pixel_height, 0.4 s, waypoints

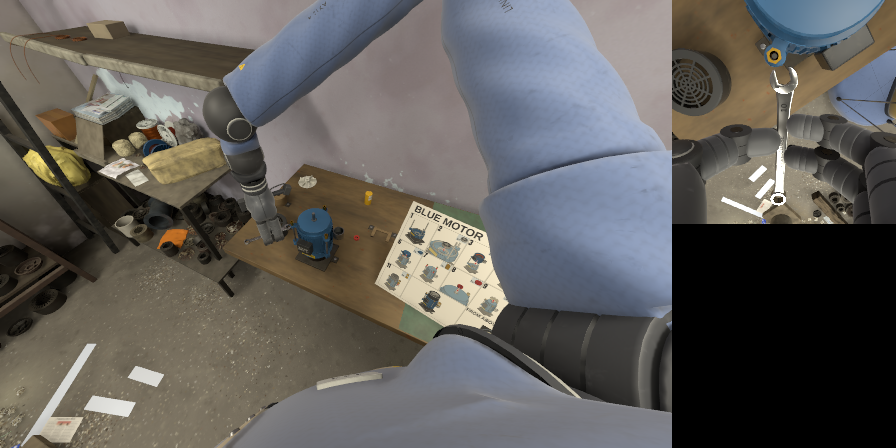R -194 537 425, 0 100 0, 43 0 -90, 3, tips 0 -14 159, 15 11 161, -15 11 161. Base. Head -20 49. Camera 710, 0 76 65, 100 0 0

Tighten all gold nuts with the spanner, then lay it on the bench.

R270231174500502500497t500503498i500496498m500498499 B500500500 E500500
